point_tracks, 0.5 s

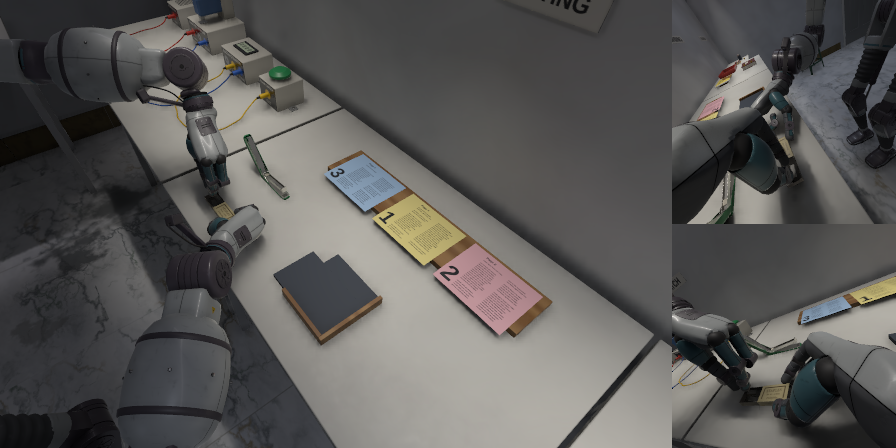R -241 -14 889, -47 -16 87, 83 -41 37, 15, tips 21 34 153, 23 83 154, 9 55 81. L -292 -90 914, -11 73 68, -59 -60 54, 0, tips 21 -45 153, 24 -71 155, 8 -54 93. Base. Camera 1453, 0 -66 -75
0: (242.3, 225.3, 0.784)
1: (221.3, 219.8, 0.882)
2: (235.6, 213.6, 0.895)
3: (0.021, 0.034, 0.153)
4: (0.023, 0.083, 0.154)
5: (0.009, 0.055, 0.081)
10: (203.7, 139.6, 0.833)
11: (208.1, 182.1, 0.920)
12: (211.7, 186.8, 0.909)
13: (0.021, -0.045, 0.153)
14: (0.024, -0.071, 0.155)
15: (0.008, -0.054, 0.093)
base: (0.000, 0.000, 0.000)

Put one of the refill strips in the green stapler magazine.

0: (242.4, 225.3, 0.785)
1: (224.5, 218.5, 0.886)
2: (232.7, 215.0, 0.893)
3: (0.022, 0.038, 0.152)
4: (0.023, 0.079, 0.153)
5: (0.009, 0.055, 0.082)
10: (204.3, 148.7, 0.836)
11: (209.6, 189.7, 0.924)
12: (212.9, 194.5, 0.913)
